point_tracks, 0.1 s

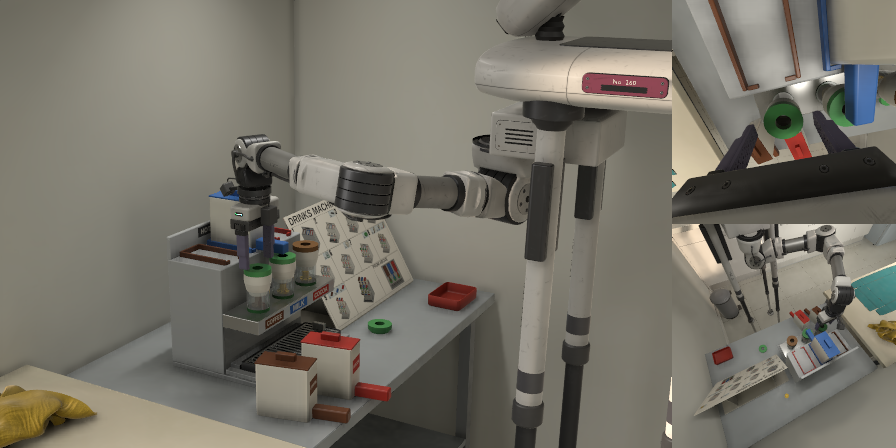R -164 69 1952, 1 96 28, 50 -25 83, 78. Base. Camera 878, 0 -96 -28
0: (253.9, 200.4, 1.918)
1: (242.0, 263.0, 1.911)
2: (268.8, 250.0, 1.992)
base: (0.000, 0.000, 0.000)

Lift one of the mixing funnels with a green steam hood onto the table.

0: (254.0, 204.3, 1.920)
1: (242.0, 266.9, 1.912)
2: (268.8, 253.8, 1.994)
